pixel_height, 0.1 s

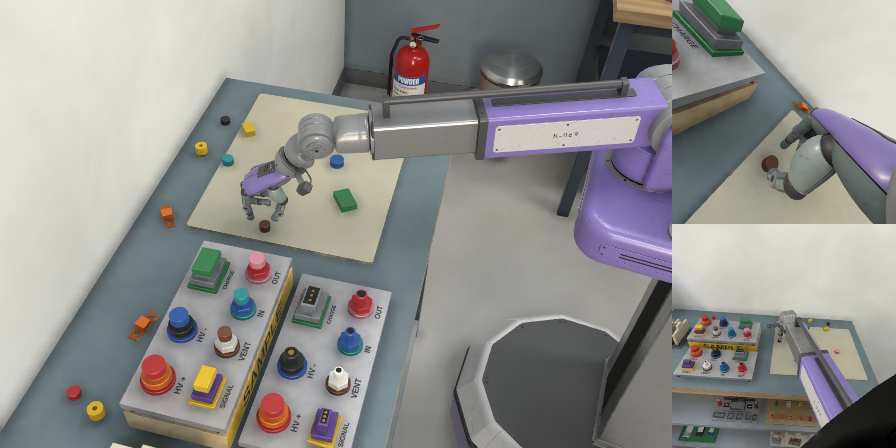R -141 1039 1014, 0 100 0, -100 0 6, 16, tips 15 23 122, 15 72 123, 6 37 87, -9 31 78, -18 33 70. Base. Camera 1086, 1 72 69, 100 -1 0

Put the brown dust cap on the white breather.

R263218035500500500494t500505500i500495500m500500500r500500500l501499500 B500500500
